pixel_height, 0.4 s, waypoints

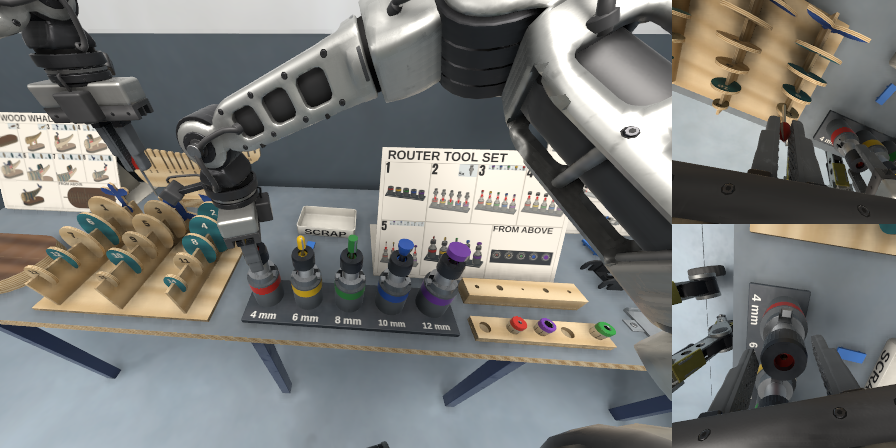R -147 308 273, -1 100 1, -30 -1 96, 54. L -344 175 360, 0 100 0, 99 0 13, 10. Base. Camera 463, 0 66 75, 100 0 0

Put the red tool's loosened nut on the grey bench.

R254251154500500500460 L135161287500500500490 B499500500
